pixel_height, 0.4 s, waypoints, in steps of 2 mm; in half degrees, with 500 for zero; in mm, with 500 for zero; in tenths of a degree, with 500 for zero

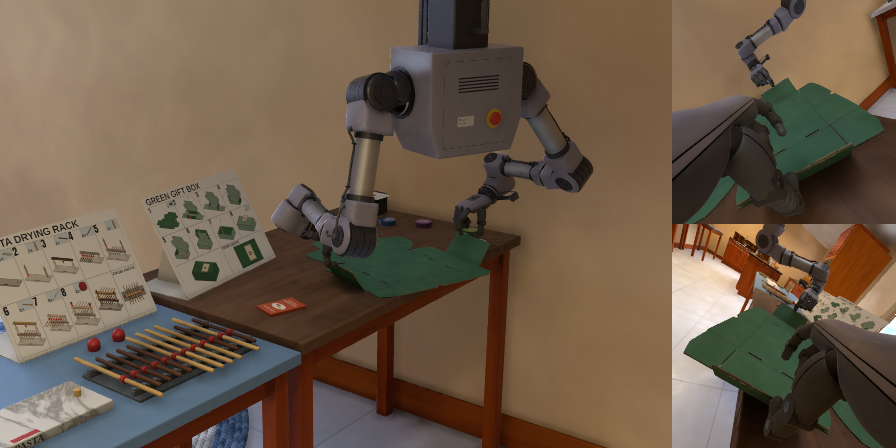R 398 835 2708, -22 94 -26, -79 -33 -51, 32, tips 16 15 110, 24 80 114, 5 44 74, -11 40 66, -27 37 59. L 25 835 2468, 33 94 9, -79 33 -52, 32, tips 16 -15 109, 24 -80 114, 5 -44 74, -11 -40 66, -27 -37 60. Base. Camera 1707, 0 28 96, 100 0 0

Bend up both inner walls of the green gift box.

R457235440499504502497t498503503i500500500m500500500r500500500l500500500 L343257440501504499497t498498504i500500500m500500500r500500500l500500500 B500500500
